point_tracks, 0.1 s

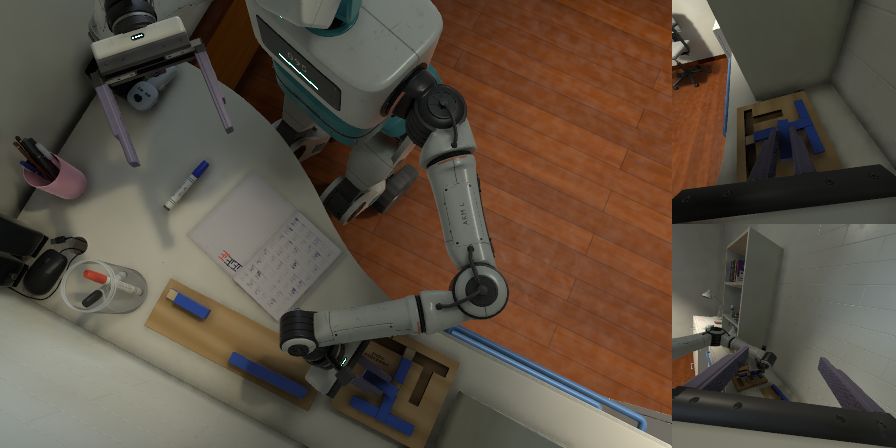R -221 -119 704, 39 92 -8, -92 37 -15, 128. L 87 316 986, 58 52 62, -56 81 -16, 21. Base. Camera 1104, 1 -19 -98
0: (149.1, 63.6, 0.714)
1: (228.6, 121.2, 0.715)
2: (128.2, 157.3, 0.693)
10: (344.3, 360.8, 0.911)
11: (373.0, 390.8, 0.982)
12: (384.2, 373.2, 0.989)
base: (0.000, 0.000, 0.000)

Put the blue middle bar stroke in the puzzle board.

0: (149.1, 63.4, 0.714)
1: (228.6, 121.0, 0.715)
2: (128.2, 157.2, 0.692)
10: (344.8, 365.4, 0.911)
11: (379.0, 386.9, 0.986)
12: (383.6, 377.7, 0.989)
